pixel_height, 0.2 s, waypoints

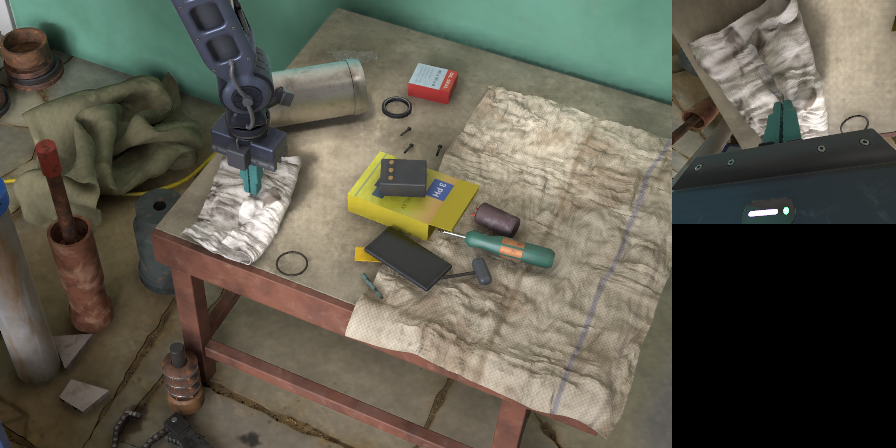R -133 1198 1184, -1 100 1, 91 1 -42, 2. Camera 1246, 0 74 68, 100 0 0

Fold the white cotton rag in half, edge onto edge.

R254183051500500500499
